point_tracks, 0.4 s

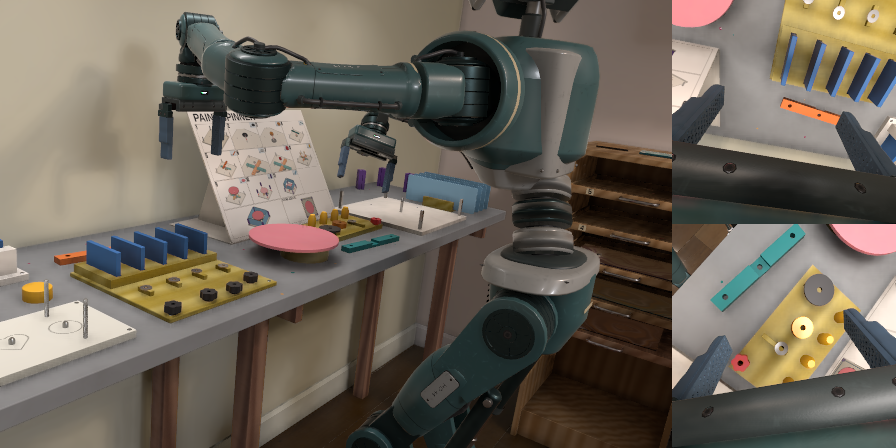R 67 -105 1448, -20 95 -26, -89 -28 -36, 110. L -263 -135 1115, -10 96 25, -57 15 -81, 110. Base. Camera 389, 10 -96 -25
0: (372.1, 133.3, 1.479)
1: (386.4, 187.4, 1.471)
2: (338.7, 170.5, 1.425)
10: (194.5, 82.6, 1.085)
11: (163.4, 151.4, 1.063)
12: (217.1, 147.5, 1.168)
base: (0.000, 0.000, 0.000)

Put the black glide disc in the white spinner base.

0: (350.8, 142.9, 1.406)
1: (370.0, 198.4, 1.423)
2: (319.1, 189.7, 1.370)
10: (194.4, 82.4, 1.085)
11: (163.4, 151.2, 1.063)
12: (217.1, 147.3, 1.168)
